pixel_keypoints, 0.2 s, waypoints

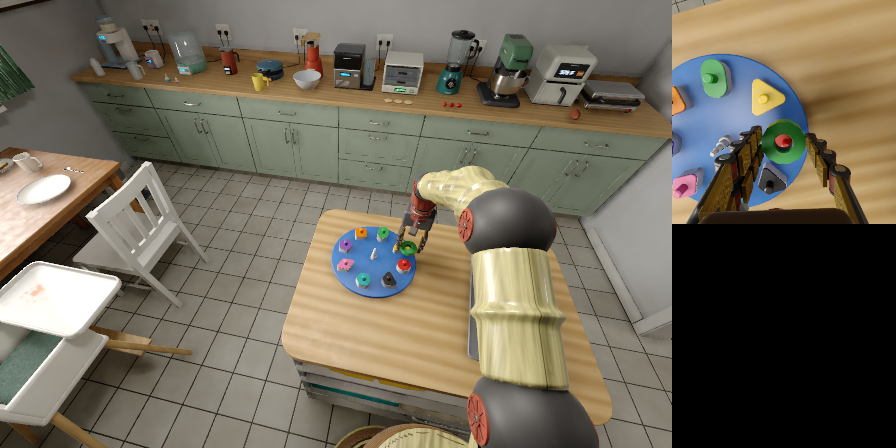R 263 75 984, 1 65 76, 92 29 -26, 56. Base. Camera 915, 0 -66 -75

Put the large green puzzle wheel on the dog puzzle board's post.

R562494507548524504566532509 B500500500
